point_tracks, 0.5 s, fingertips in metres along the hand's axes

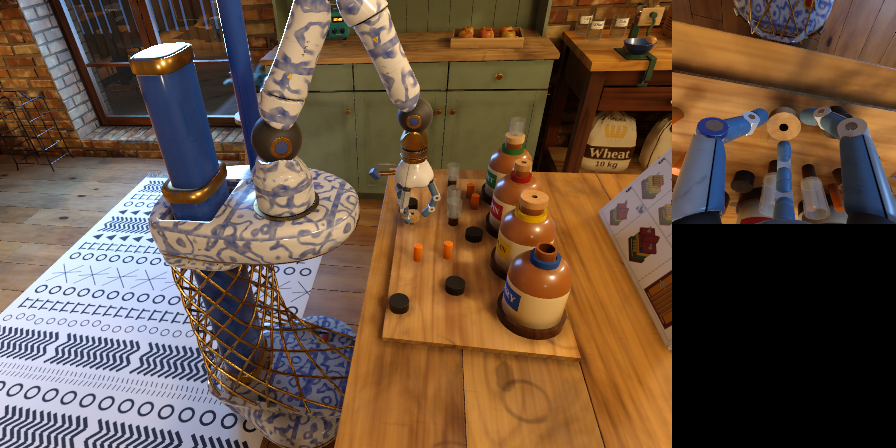R 189 -29 1075, 8 81 58, 51 -53 67, 43, tips 0 -29 147, 25 15 146, -26 15 146. Base. Camera 657, -8 -81 -58
0: (412.6, 168.4, 1.005)
1: (406.4, 217.8, 1.054)
2: (416.3, 204.7, 1.096)
3 thumb: (0.000, -0.029, 0.147)
4 index: (0.025, 0.015, 0.146)
5 middle: (-0.026, 0.015, 0.146)
base: (0.000, 0.000, 0.000)

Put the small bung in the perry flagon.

0: (412.4, 169.1, 1.006)
1: (407.7, 216.2, 1.062)
2: (414.5, 207.4, 1.091)
3 thumb: (0.000, -0.021, 0.145)
4 index: (0.018, 0.011, 0.145)
5 middle: (-0.019, 0.012, 0.144)
